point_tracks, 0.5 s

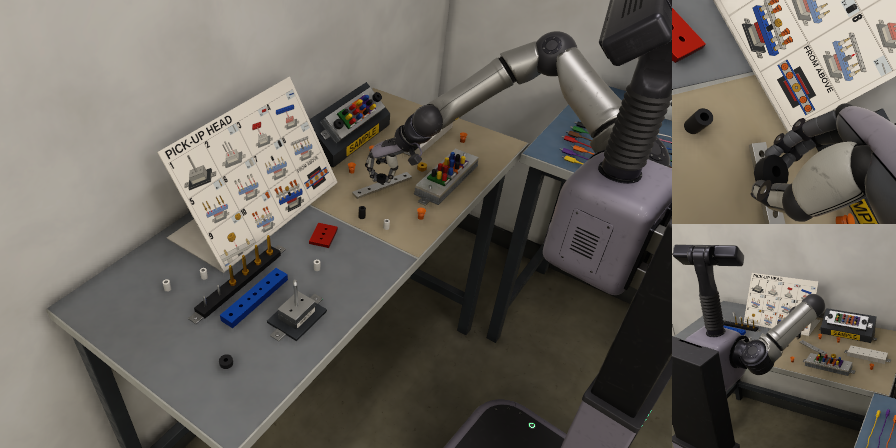R 112 -115 1512, 0 75 66, -93 -24 27, 18, tips 13 23 104, 20 53 105, 5 54 105, -8 35 48. Base. Camera 1833, 0 -76 -65
0: (383.1, 134.9, 1.432)
1: (387.8, 177.8, 1.506)
2: (373.0, 174.4, 1.517)
3: (0.013, 0.023, 0.104)
4: (0.020, 0.053, 0.105)
5: (0.005, 0.054, 0.105)
6: (-0.008, 0.035, 0.048)
base: (0.000, 0.000, 0.000)

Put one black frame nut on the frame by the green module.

0: (434.0, 132.5, 1.462)
1: (433.6, 173.6, 1.539)
2: (424.3, 172.9, 1.541)
3: (0.015, 0.042, 0.097)
4: (0.018, 0.042, 0.102)
5: (0.005, 0.044, 0.101)
6: (-0.008, 0.036, 0.047)
